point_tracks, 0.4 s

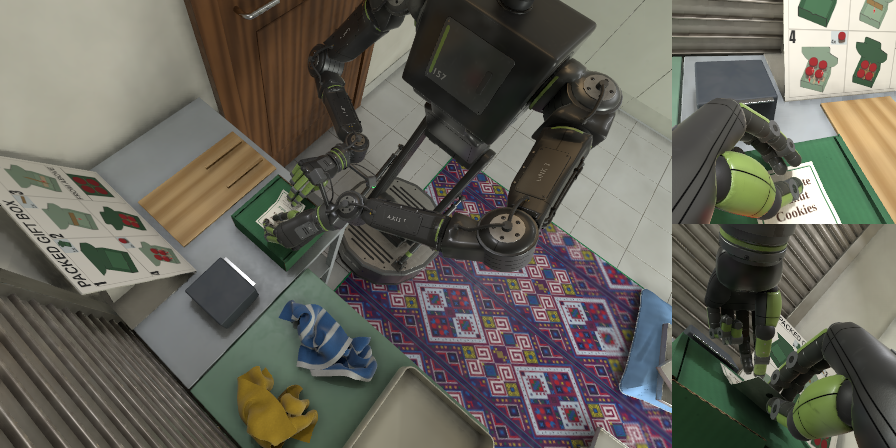R -107 -62 856, -72 65 25, -27 7 -96, 0, tips 15 39 124, 24 51 125, 6 50 125, -10 43 56, -22 42 51. L -154 -6 821, -60 -17 78, 65 -67 36, 8, tips 15 -35 125, 24 -58 126, 6 -58 125, -10 -40 66, -21 -39 60. Base. Camera 872, 10 -39 -91
0: (326.7, 166.3, 0.825)
1: (294.6, 198.8, 0.865)
2: (291.5, 198.8, 0.846)
3: (0.015, 0.039, 0.124)
4: (0.024, 0.051, 0.125)
5: (0.006, 0.050, 0.125)
6: (-0.010, 0.043, 0.056)
7: (-0.022, 0.042, 0.051)
10: (297.4, 229.4, 0.727)
11: (276.2, 216.7, 0.826)
12: (268.1, 224.3, 0.816)
13: (0.015, -0.035, 0.125)
14: (0.024, -0.058, 0.126)
15: (0.006, -0.058, 0.125)
16: (-0.010, -0.040, 0.066)
17: (-0.021, -0.039, 0.060)
base: (0.000, 0.000, 0.000)

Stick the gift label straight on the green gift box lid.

0: (327.2, 166.5, 0.825)
1: (295.1, 199.0, 0.865)
2: (292.0, 199.0, 0.846)
3: (0.014, 0.048, 0.121)
4: (0.023, 0.046, 0.124)
5: (0.006, 0.046, 0.123)
6: (-0.011, 0.043, 0.055)
7: (-0.021, 0.041, 0.052)
10: (295.1, 228.6, 0.735)
11: (274.3, 216.2, 0.834)
12: (266.0, 223.9, 0.824)
14: (0.023, -0.059, 0.125)
15: (0.006, -0.058, 0.126)
